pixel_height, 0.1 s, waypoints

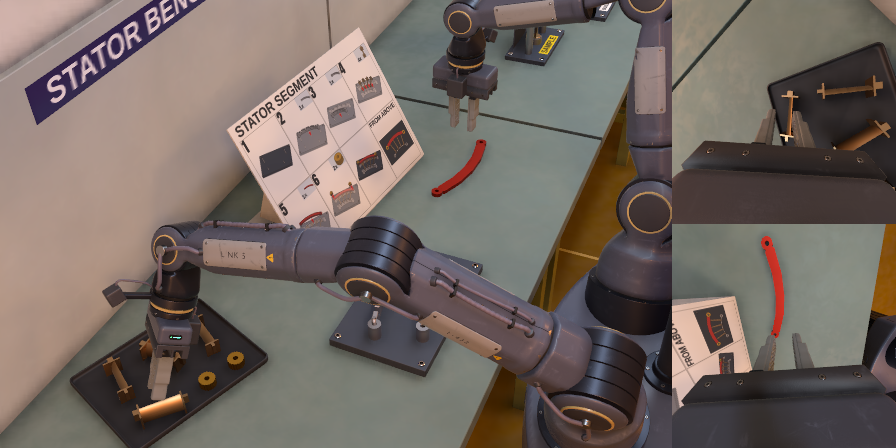R 188 888 1365, 0 100 0, 85 0 -52, 24. L -327 970 816, -27 87 -41, -36 31 88, 24. Base. Camera 1039, -4 64 77, 100 6 0

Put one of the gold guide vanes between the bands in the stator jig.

R462121151499500501500 L160401035 B501501500
